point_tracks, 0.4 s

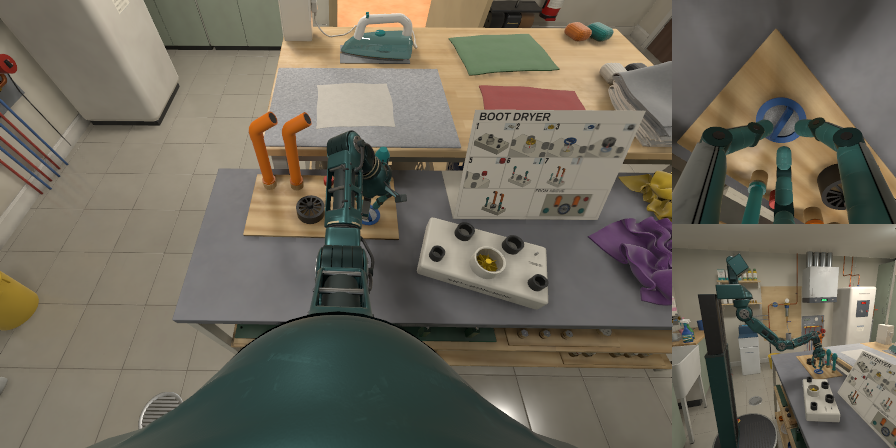R 89 -48 841, 0 55 84, -97 22 -14, 30, tips 0 -23 152, 20 12 152, -20 12 152. Base. Camera 1535, 0 -55 -84
0: (371.0, 177.1, 0.741)
1: (375.1, 204.1, 0.845)
2: (358.2, 207.9, 0.837)
3: (0.000, -0.023, 0.152)
4: (0.020, 0.012, 0.152)
5: (-0.020, 0.012, 0.152)
base: (0.000, 0.000, 0.000)

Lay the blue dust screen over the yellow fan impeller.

0: (369.9, 184.5, 0.764)
1: (371.9, 210.4, 0.867)
2: (359.8, 213.1, 0.862)
3: (0.000, -0.017, 0.152)
4: (0.014, 0.008, 0.151)
5: (-0.015, 0.009, 0.150)
